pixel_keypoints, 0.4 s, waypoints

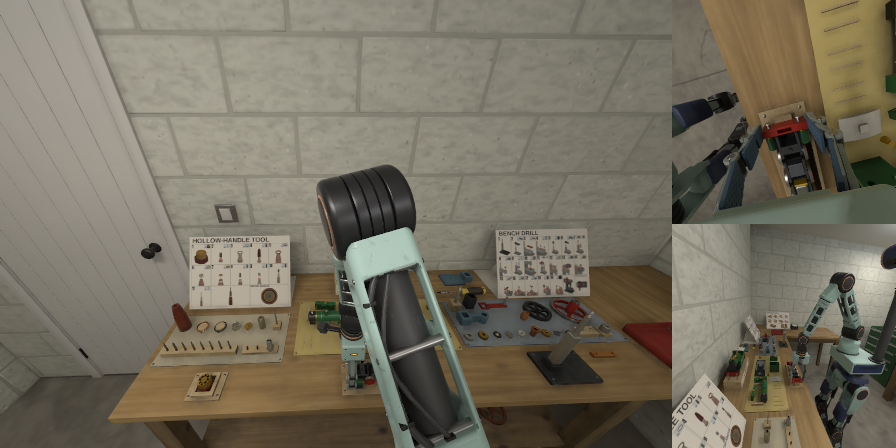R 42 436 674, -1 88 48, -3 -48 87, 73. Base. Camera 759, 0 -88 -48

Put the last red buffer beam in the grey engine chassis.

R514677501514745490512688510 B500499500
